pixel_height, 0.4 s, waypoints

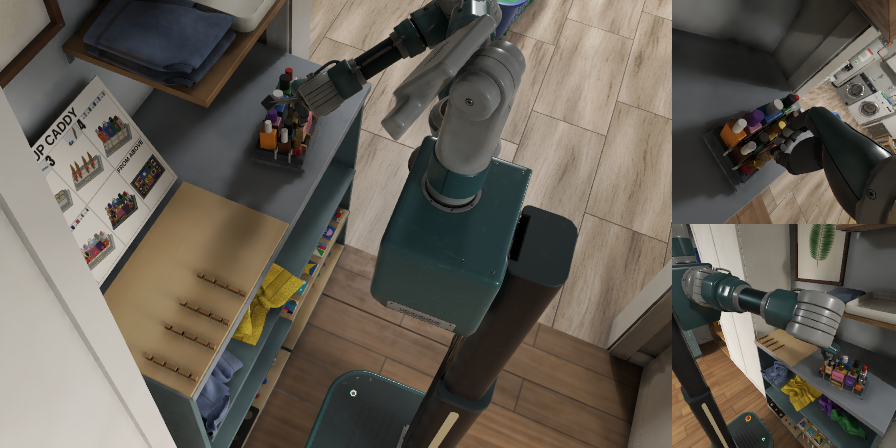R -3 1194 1047, 0 100 4, -23 -4 97, 6, tips 15 37 124, 24 57 125, 7 58 125, -10 43 56, -22 42 51. Base. Camera 1321, 5 84 54, 100 -6 0

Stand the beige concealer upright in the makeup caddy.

R301118120500500500494t501516494i498491497m499491495r500499500l500500500 B500500500
